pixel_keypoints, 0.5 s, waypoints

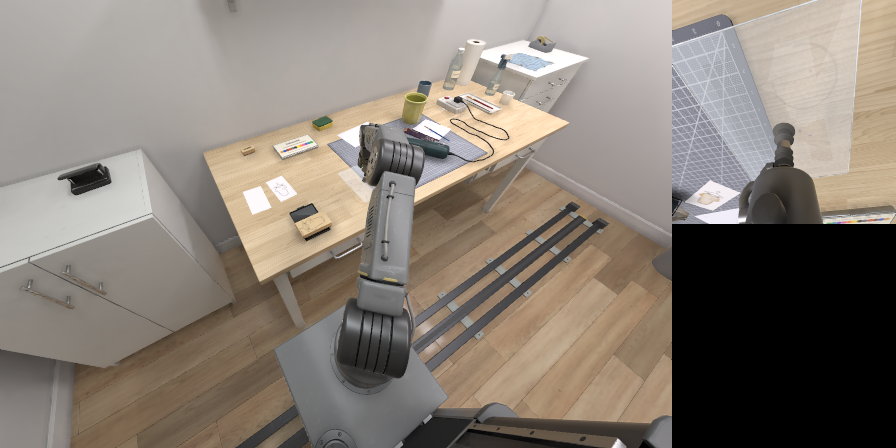R 118 -175 953, 0 62 79, -85 41 -32, 0. Base. Camera 1440, 0 -62 -79

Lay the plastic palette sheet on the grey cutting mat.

R531397500530433500526435500 B500382501
